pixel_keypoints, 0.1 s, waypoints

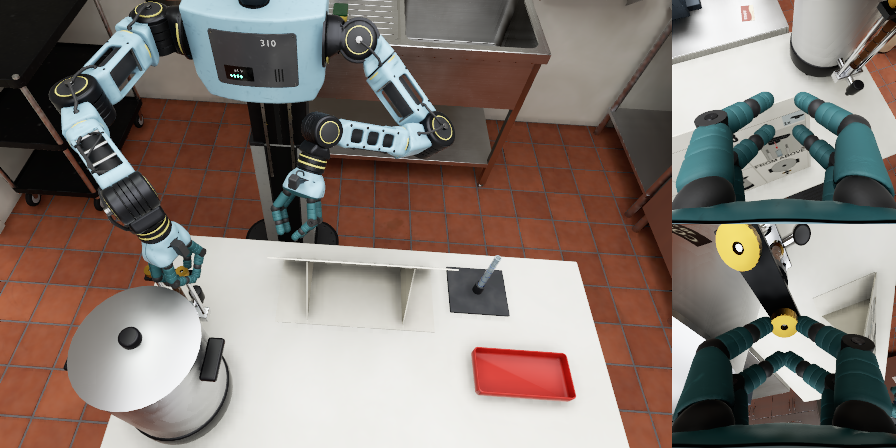R -295 99 875, 15 64 75, 48 -71 51, 17, tips 18 -16 130, 19 17 131, -19 5 126, -19 -5 126. L -94 14 941, -30 93 20, -92 -34 20, 17, tips 19 17 131, 19 -17 131, -19 -17 131, -19 17 131. Base. Camera 1984, 3 -57 -82

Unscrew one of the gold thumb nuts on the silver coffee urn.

R323518497351573508355559501t500528485i500458471m500474481r500526481 L471428500446503501465513500t500501500i500500500m500500500r500500500 B500499500
